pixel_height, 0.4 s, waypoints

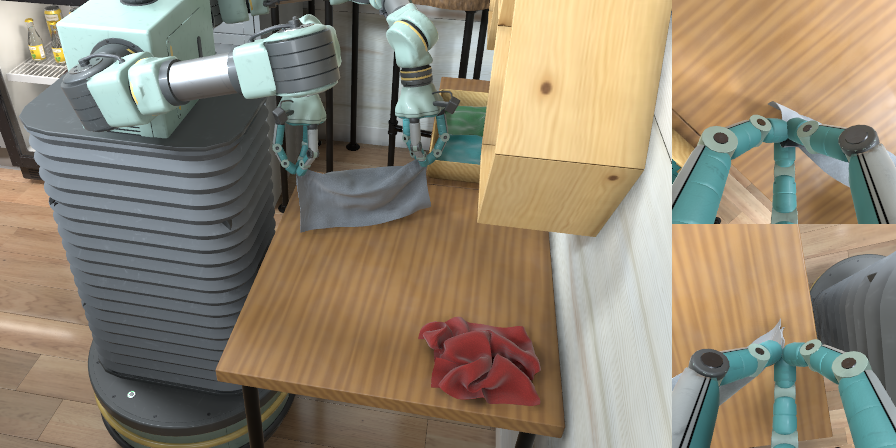R -73 700 1071, -8 95 -31, -61 20 76, 0, tips 0 -10 145, 6 4 144, -5 4 144. L 176 700 1101, 15 95 -28, -40 -20 -89, 0, tips 0 9 144, 5 -1 143, -8 -4 144. Base. Camera 846, 0 62 79, 100 0 0

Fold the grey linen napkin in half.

R296176151496500498500t500510495i488493492m511493493 L427166151496502502500t500493496i490503494m512507493 B500500500
